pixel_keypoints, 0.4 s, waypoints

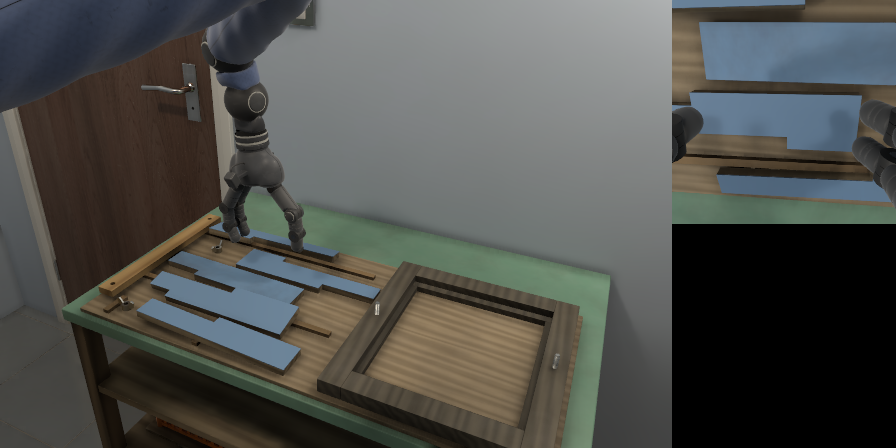R -136 21 1105, 8 90 42, -86 -15 49, 115, tips 0 -72 177, 15 65 178, -15 65 178. Base. Camera 648, 1 -88 -47

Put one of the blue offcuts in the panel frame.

R410436472434538468400515475t500513500i500482500m500482500 B500500500
